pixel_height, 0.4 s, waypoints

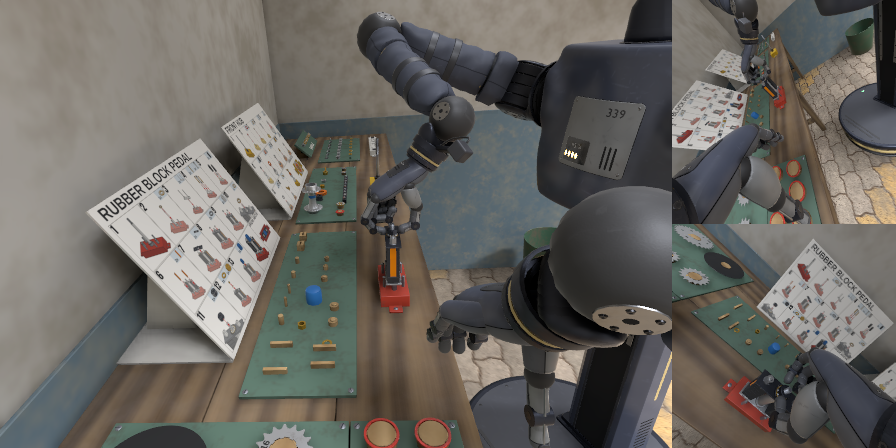R 78 327 645, 0 100 0, -100 0 -6, 11, tips 19 28 107, 18 65 108, 6 44 75, -10 40 66, -22 39 60. L 134 307 281, -1 100 0, 20 0 -98, 96, tips 15 12 123, 21 -106 124, 4 -106 125, -13 -107 122, -28 -104 102. Base. Camera 447, -3 42 91, 100 7 0

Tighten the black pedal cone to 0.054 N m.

R390233120500477500501t499500500i500500499m500500500r500500500l500500500 L497380140500500500500 B500500500
